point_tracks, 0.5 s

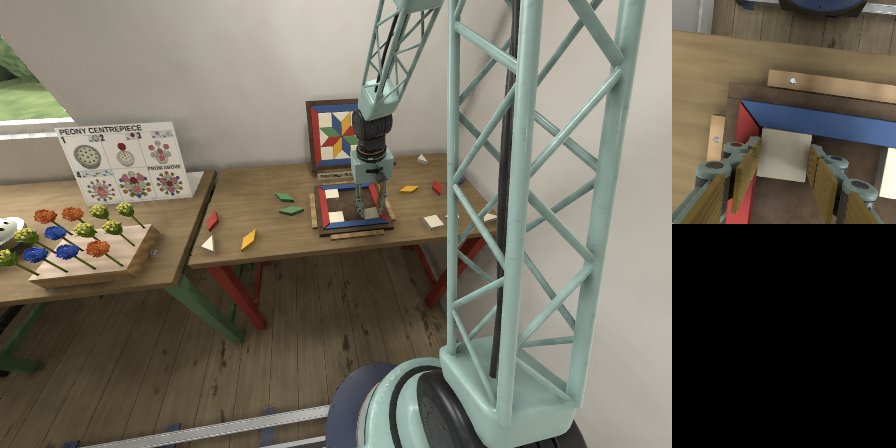R 133 -56 860, 11 65 75, -98 17 -1, 54. Base. Camera 652, 0 -67 -75
0: (370.0, 183.9, 0.770)
1: (379.1, 206.7, 0.860)
2: (360.3, 210.0, 0.859)
base: (0.000, 0.000, 0.000)

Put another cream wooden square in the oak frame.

0: (371.2, 184.0, 0.770)
1: (382.1, 206.4, 0.860)
2: (359.5, 210.4, 0.860)
